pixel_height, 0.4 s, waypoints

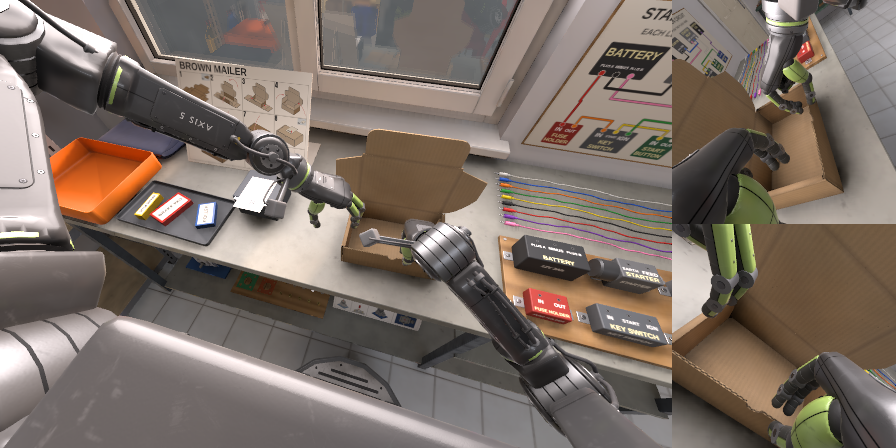R 157 507 278, 1 100 -1, 22 1 97, 12, tips 14 33 124, 22 60 126, 5 60 125, -10 42 57, -22 41 51. L -1 465 338, 6 100 2, -100 6 -5, 67, tips 15 -6 124, 24 -88 125, 6 -88 125, -10 -40 66, -22 -38 59. Base. Head 16 54. Camera 594, 0 81 58, 100 0 0

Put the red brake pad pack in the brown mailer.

R405253090500500500524t501488500i501513499m501512500r500498507l500498508 L334221129500499500501t500500500i500500500m500500500r500500500l500500499 B500500500
